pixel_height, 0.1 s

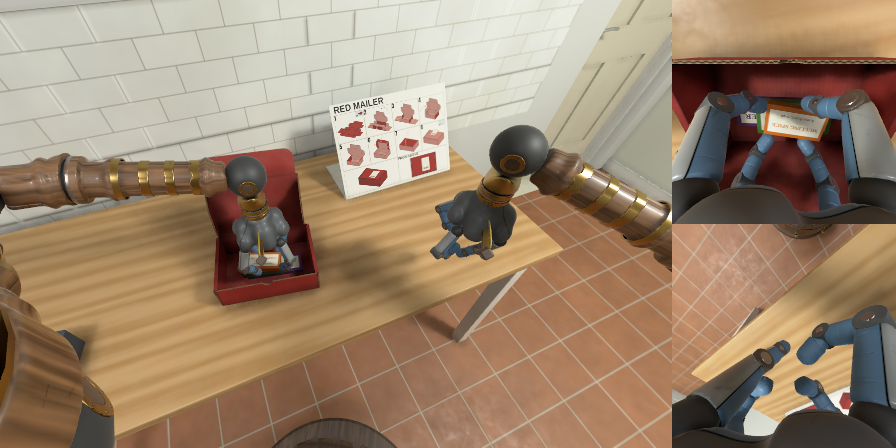R 290 578 417, 0 100 3, -48 -3 88, 15, tips 0 0 179, 34 0 132, 0 34 132, -34 0 132. L -179 680 468, 0 100 0, -55 0 -84, 63, tips 0 47 179, 44 -1 178, -1 -36 176, -47 -2 178. Base. Camera 733, 0 76 65, 100 0 0

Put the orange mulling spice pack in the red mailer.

R460250155500500500501t500499500i500500500m501500500r500500500 L268257052500500500502t500501500i501500500m501499500r499501500 B500500500
